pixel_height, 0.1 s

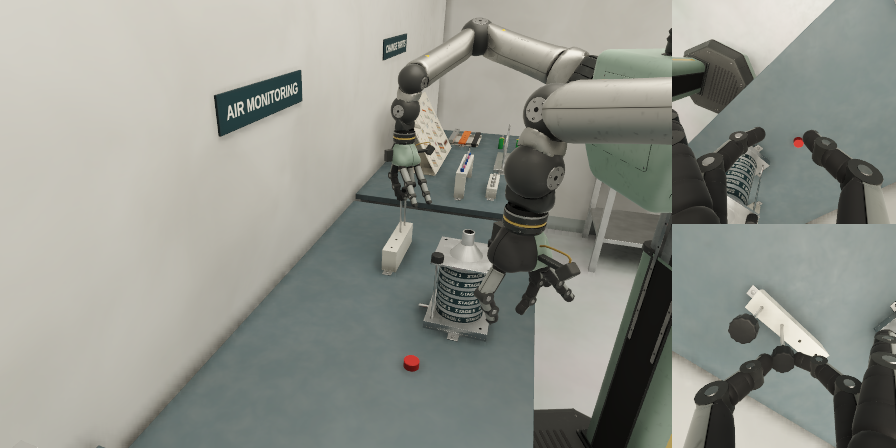R 182 493 1230, 1 100 -4, 44 -4 -90, 19, tips 0 -20 144, 23 94 137, 0 16 146, -23 94 136. L 270 445 613, 0 100 1, -92 1 -39, 40, tips 0 30 145, 23 -102 129, 0 -28 147, -23 -102 129. Base. Camera 681, 0 43 90, 100 1 0

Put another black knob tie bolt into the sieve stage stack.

R401189196500500500485t500517493i500496503m500473487r500493504 L507308236500500500499t500500499i500500500m500500500r500500500 B500500500
